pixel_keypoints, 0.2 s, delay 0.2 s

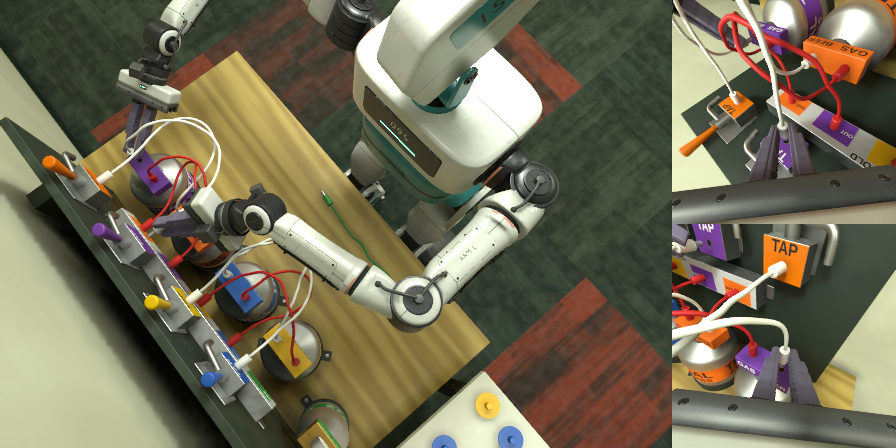R -465 -172 1168, -38 86 36, -89 -44 10, 15. L -347 6 1027, -86 9 51, 42 68 60, 15. Base. Camera 1354, 0 -23 -97

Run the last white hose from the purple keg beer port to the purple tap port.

R314320518306394519299390517 L363505496323517492316508501 B500500500
